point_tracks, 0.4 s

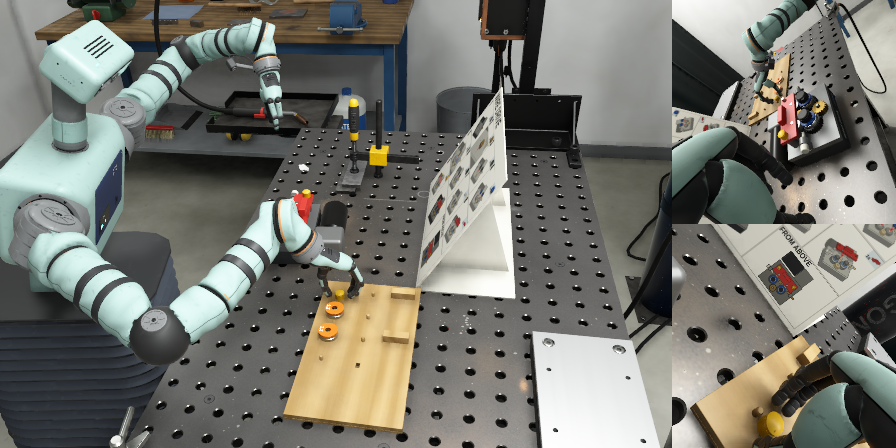R 7 130 1222, 6 83 55, 100 -5 -2, 29, tips 12 19 105, 18 60 106, 4 60 105. L -149 -242 1498, 5 83 55, -37 -50 79, 18, tips 12 -18 104, 13 -61 106, 5 -36 62. Camera 814, -5 -83 -55
0: (335.2, 239.7, 1.156)
1: (326.1, 290.7, 1.223)
2: (351.2, 289.5, 1.221)
3: (0.012, 0.019, 0.105)
4: (0.018, 0.060, 0.106)
5: (0.004, 0.060, 0.105)
10: (267.2, 72.8, 1.432)
11: (270.5, 118.4, 1.513)
12: (275.0, 124.3, 1.483)
13: (0.012, -0.018, 0.104)
14: (0.013, -0.061, 0.106)
15: (0.005, -0.036, 0.062)

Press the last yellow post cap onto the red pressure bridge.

0: (334.8, 240.0, 1.156)
1: (328.5, 290.8, 1.222)
2: (348.0, 289.9, 1.221)
3: (0.012, 0.026, 0.105)
4: (0.018, 0.054, 0.106)
5: (0.004, 0.055, 0.105)
10: (267.2, 72.8, 1.432)
11: (270.5, 118.5, 1.513)
12: (275.0, 124.3, 1.483)
15: (0.005, -0.036, 0.063)
